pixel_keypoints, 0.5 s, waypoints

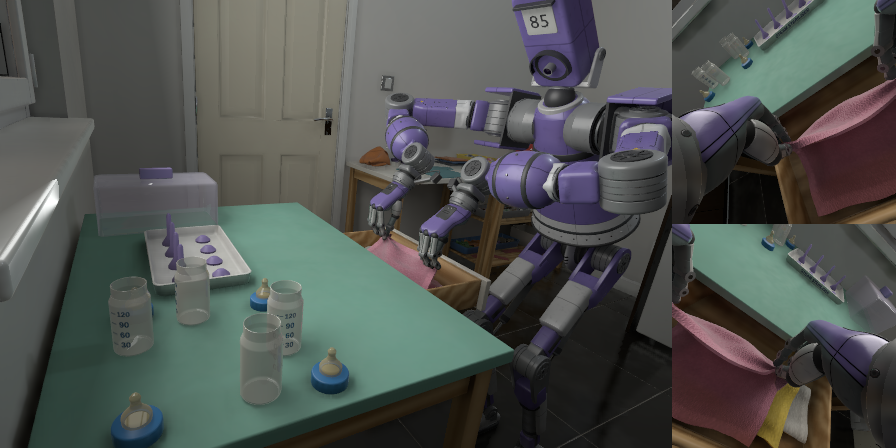R 136 25 1092, -2 94 33, -88 14 -45, 0, tips 18 47 122, 26 57 126, 4 54 124, -13 51 121. L 226 86 934, -2 94 33, 88 -14 45, 0, tips 16 -43 122, 20 -59 125, 4 -58 125, -12 -53 122. Base. Camera 1142, 7 -95 -30

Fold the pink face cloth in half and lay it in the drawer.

R557459516560518519554521520t501522488i494481492m501494497r500500500 L605496520606564522599567523t502478489i500517493m500508496r500500500 B500500500
